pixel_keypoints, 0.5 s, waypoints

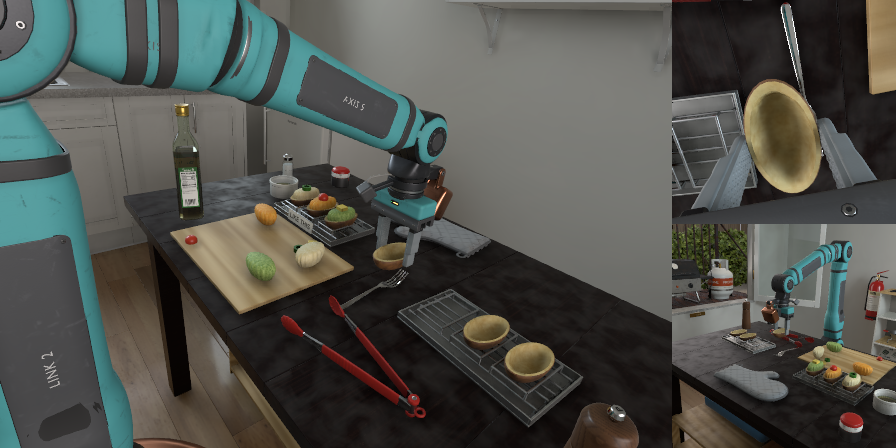R 112 53 750, -9 89 44, -65 -39 66, 57. Camera 474, 8 -90 -44

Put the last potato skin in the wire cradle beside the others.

R631495437632599438600570443
